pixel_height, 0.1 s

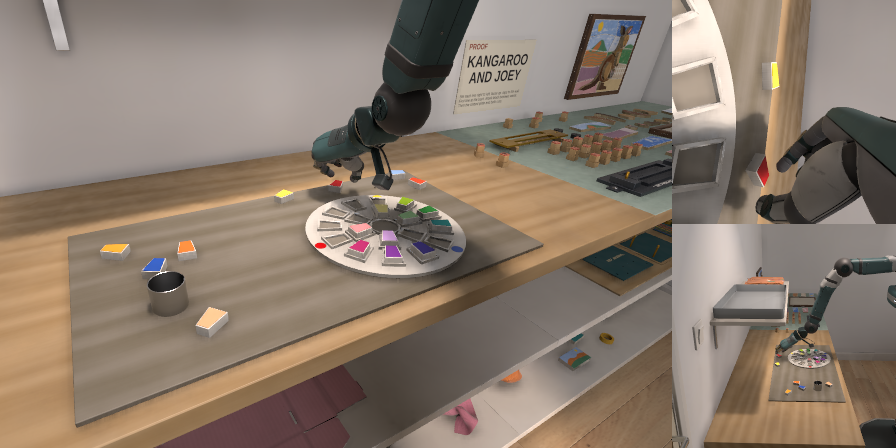R 21 279 702, 20 75 64, -95 -2 33, 17, tips 15 24 125, 15 69 125, 6 43 74. Base. Camera 318, 2 48 88, 100 -4 0

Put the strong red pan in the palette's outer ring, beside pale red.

R335177031501498500501t500500500i500500500m500500500 B500500500
